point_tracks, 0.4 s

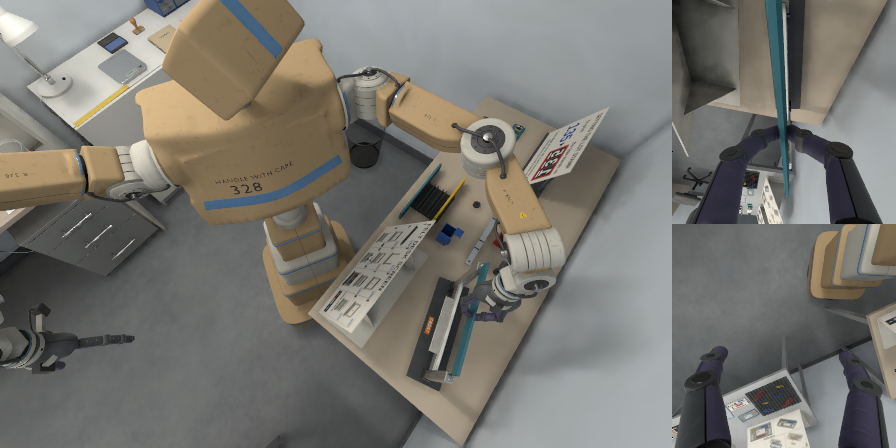R -524 277 677, 5 41 91, 93 -35 10, 126, tips 0 -74 146, 0 74 147. L 337 223 767, -10 60 80, 91 38 -18, 0, tips 0 8 144, 0 -8 145. Base. Camera 1149, -5 -41 -91
0: (42.1, 348.8, 0.568)
1: (57.8, 364.6, 0.670)
2: (126.2, 338.3, 0.684)
3: (0.000, -0.074, 0.146)
4: (0.000, 0.074, 0.147)
10: (497.7, 293.8, 0.672)
11: (476.8, 316.0, 0.766)
12: (468.7, 312.5, 0.769)
13: (0.000, 0.008, 0.144)
14: (0.000, -0.008, 0.145)
base: (0.000, 0.000, 0.000)

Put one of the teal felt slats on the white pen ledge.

0: (42.1, 348.8, 0.568)
1: (57.7, 364.5, 0.670)
2: (126.1, 338.2, 0.684)
10: (495.2, 295.4, 0.684)
11: (474.7, 317.0, 0.778)
12: (466.8, 313.5, 0.782)
13: (0.000, -0.015, 0.130)
14: (0.000, 0.026, 0.122)
